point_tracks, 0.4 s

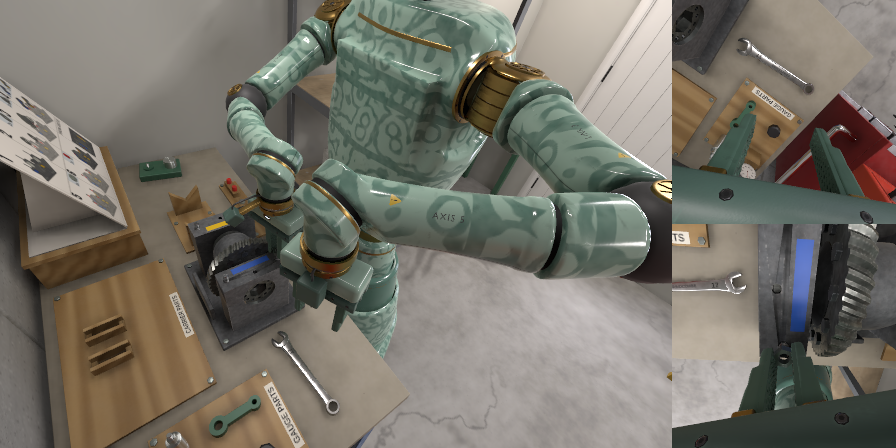R -123 53 663, -11 73 68, -78 -48 39, 16. L -25 130 471, -12 73 68, 87 40 -28, 54. Base. Camera 1501, 11 -72 -68
0: (275.4, 204.4, 0.582)
1: (282.6, 252.6, 0.656)
2: (270.4, 243.9, 0.670)
10: (326.2, 257.8, 0.390)
11: (339.8, 322.4, 0.461)
12: (297.4, 298.5, 0.481)
base: (0.000, 0.000, 0.000)

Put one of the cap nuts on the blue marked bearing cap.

0: (275.3, 207.1, 0.586)
1: (279.7, 252.7, 0.664)
2: (273.0, 247.8, 0.672)
10: (326.2, 257.6, 0.390)
11: (339.8, 322.2, 0.461)
12: (297.4, 298.4, 0.481)
base: (0.000, 0.000, 0.001)
